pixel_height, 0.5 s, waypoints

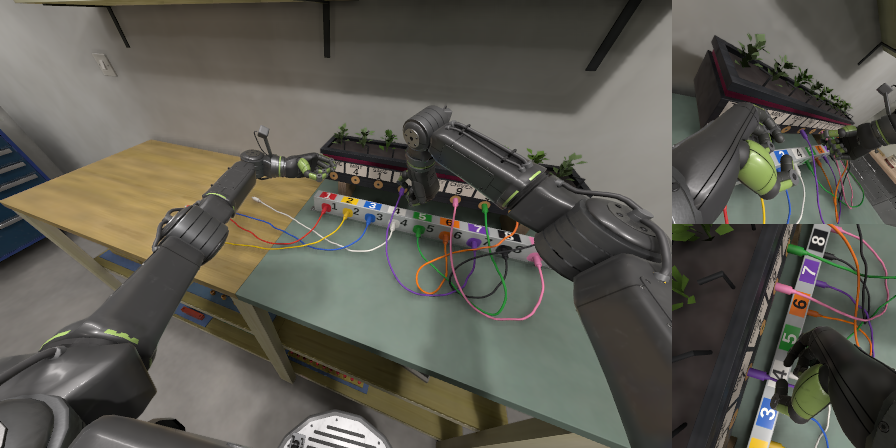R 198 359 520, -30 76 57, 75 56 -36, 9, tips 17 30 106, 18 64 108, 6 43 74, -10 40 66, -22 39 60. L -11 328 563, 83 21 -52, -53 1 -85, 9, tips 18 -30 106, 18 -64 108, 6 -43 74, -10 -40 66, -21 -39 59. Base. Camera 504, 0 68 74, 100 0 0

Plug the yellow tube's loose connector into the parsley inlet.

R372199168509438481501t500500500i500500500m500500500r500500500l501500500 L266184176500502500501i500500500m500500500r500500500l500500500 B500500500
